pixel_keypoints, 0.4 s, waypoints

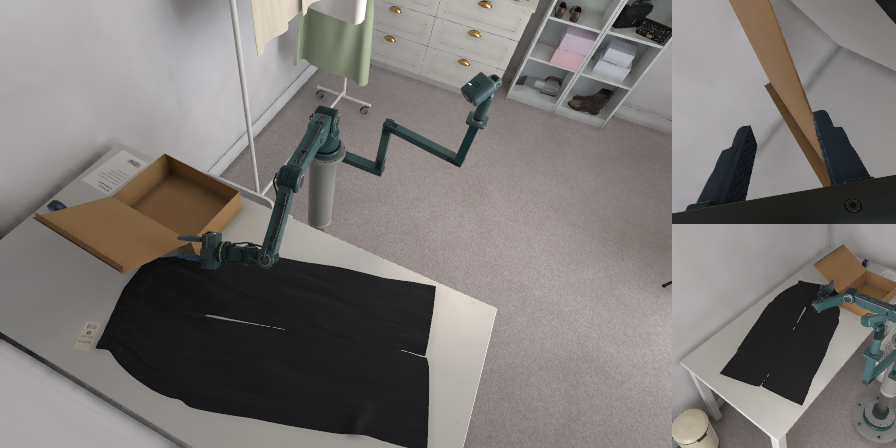R -488 72 1254, -99 -12 6, -10 97 22, 47. Camera 2021, 7 -58 -81

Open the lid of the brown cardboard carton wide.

R400510461361476453364537473
